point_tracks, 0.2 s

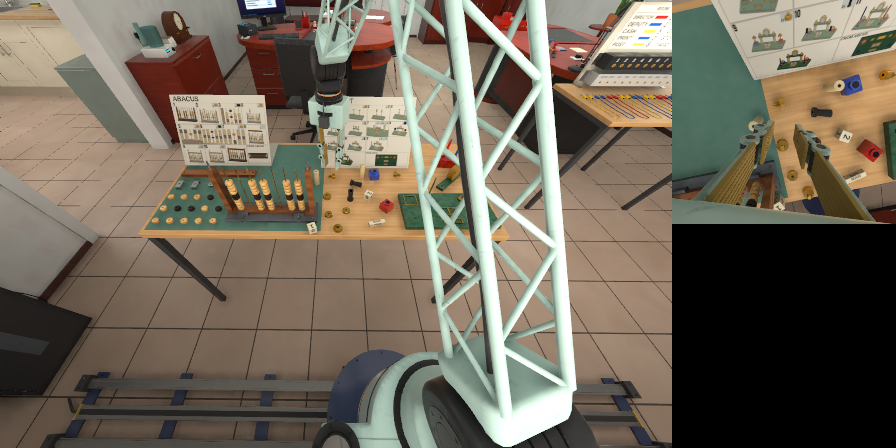R -19 -254 909, 2 62 78, 94 26 -23, 40. Base. Camera 1447, 0 -62 -79
0: (329.4, 132.6, 0.815)
1: (323.6, 158.8, 0.916)
2: (337.3, 161.8, 0.902)
base: (0.000, 0.000, 0.000)

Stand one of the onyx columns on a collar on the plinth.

0: (317.3, 133.3, 0.827)
1: (312.2, 159.2, 0.926)
2: (326.0, 161.7, 0.916)
